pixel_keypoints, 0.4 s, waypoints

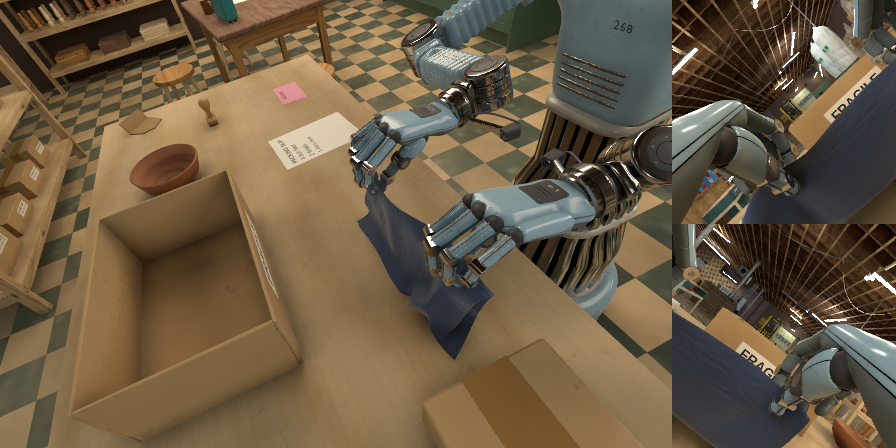R 68 -66 569, -29 80 53, -85 4 -52, 1, tips 17 79 126, 24 99 127, 6 95 128, -11 91 122, -28 95 106. L 145 51 440, -30 79 53, 92 9 39, 0, tips 16 -76 127, 25 -91 128, 7 -92 127, -11 -91 123, -28 -93 106. Camera 481, -18 -67 -72

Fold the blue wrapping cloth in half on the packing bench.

R588340538562441531555441536t500506498i500497499m501496499r500499500l500500500 L684442551t501487495i498506498m499504499r500500500l500499500
